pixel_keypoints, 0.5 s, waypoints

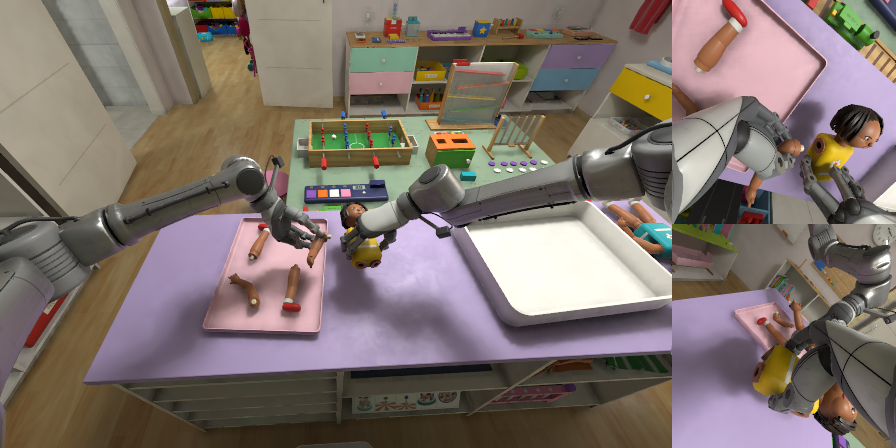R 72 68 710, -20 63 75, -96 2 -28, 66, tips 12 10 134, 26 92 135, 7 93 135, -11 47 61. L -44 34 701, 89 45 4, 30 -54 -79, 18, tips 16 -35 133, 25 -70 135, 6 -68 134, -11 -46 60. Base. Head -3 46. Camera 1390, 0 -69 -72

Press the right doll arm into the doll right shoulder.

R543492489538537490512538490t502538492i498480498m499480496r500499500 L446486508489516517487524500t496473489i499517495m500512495r500501500 B500500500
